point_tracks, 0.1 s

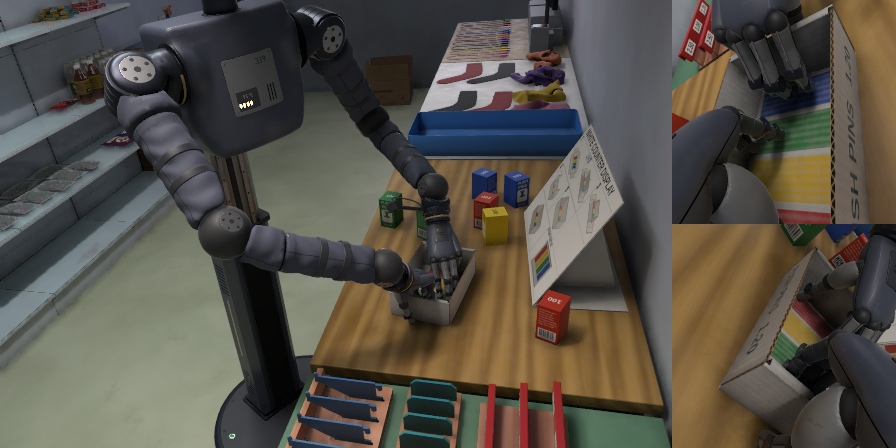R 177 192 1259, 26 84 47, 43 -54 72, 40, tips 15 18 124, 21 74 125, 2 73 126, -11 71 121, -22 37 52. L 245 135 1352, 13 87 48, -2 -48 88, 96, tips 15 10 123, 21 -103 125, 3 -116 124, -12 -107 122, -21 -38 55. Base. Camera 825, -12 -86 -49
0: (403.3, 265.6, 1.202)
1: (409.8, 317.8, 1.237)
2: (418.7, 300.2, 1.281)
3: (0.015, 0.018, 0.124)
4: (0.021, 0.074, 0.125)
5: (0.002, 0.073, 0.126)
6: (-0.011, 0.071, 0.121)
7: (-0.022, 0.037, 0.052)
10: (435.0, 236.5, 1.294)
11: (433.0, 266.0, 1.403)
12: (441.8, 293.6, 1.301)
13: (0.015, 0.010, 0.123)
14: (0.021, -0.103, 0.125)
15: (0.003, -0.116, 0.124)
16: (-0.012, -0.107, 0.122)
17: (-0.021, -0.038, 0.055)
base: (0.000, 0.000, 0.000)

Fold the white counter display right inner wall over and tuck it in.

0: (405.4, 275.9, 1.205)
1: (408.2, 327.3, 1.243)
2: (417.2, 310.0, 1.286)
3: (0.015, 0.019, 0.124)
5: (0.002, 0.072, 0.126)
6: (-0.011, 0.072, 0.121)
7: (-0.019, 0.038, 0.060)
10: (436.0, 241.2, 1.304)
11: (433.2, 270.3, 1.411)
12: (441.9, 297.0, 1.315)
13: (0.018, 0.009, 0.124)
14: (0.021, -0.104, 0.125)
15: (0.002, -0.109, 0.127)
16: (-0.013, -0.107, 0.122)
